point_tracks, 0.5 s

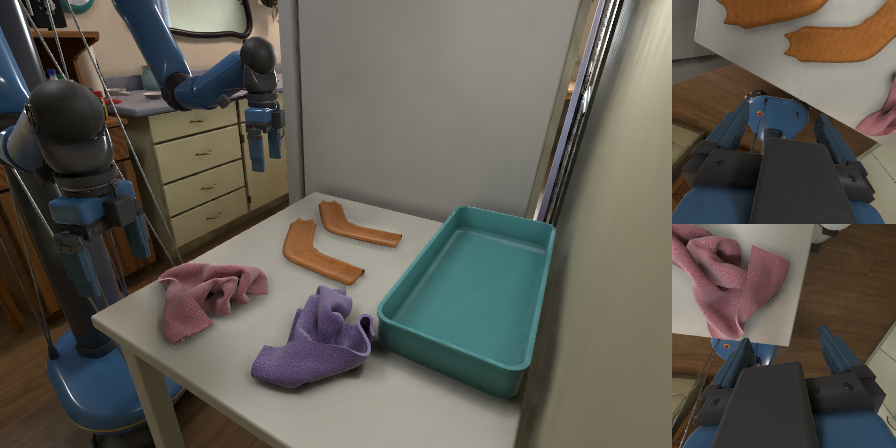R -325 64 551, 0 89 45, -22 44 -87, 94. L -163 -153 882, 0 89 45, -22 44 -87, 94. Base. Camera 1218, 0 -89 -45
0: (91.5, 190.8, 0.497)
1: (141.1, 247.3, 0.601)
2: (84.3, 289.2, 0.501)
10: (261.8, 106.2, 0.828)
11: (256.6, 165.9, 0.832)
12: (274.8, 151.9, 0.932)
base: (0.000, 0.000, 0.000)

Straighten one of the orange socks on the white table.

0: (92.3, 191.6, 0.497)
1: (141.7, 247.8, 0.601)
2: (85.0, 289.9, 0.501)
10: (262.3, 106.6, 0.828)
11: (257.0, 166.3, 0.832)
12: (275.2, 152.3, 0.932)
base: (0.040, 0.004, -0.047)
